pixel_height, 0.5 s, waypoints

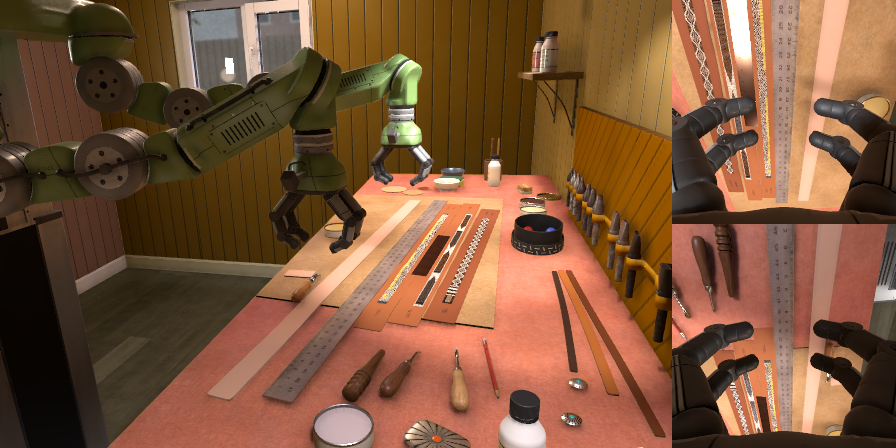R -38 259 737, 0 100 0, -92 0 39, 53, tips 18 -34 134, 18 34 134, -18 34 134, -18 -34 134. L 148 260 1170, 0 100 -1, -92 0 39, 51, tips 18 34 133, 18 -33 133, -18 -33 133, -18 34 133. Camera 433, -1 29 96, 100 4 0

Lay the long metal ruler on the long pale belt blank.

R320274124500500500501t500500501i500501500m500501500r500499500 L401203123500500500501t500500500i500500499m500500499r500500500
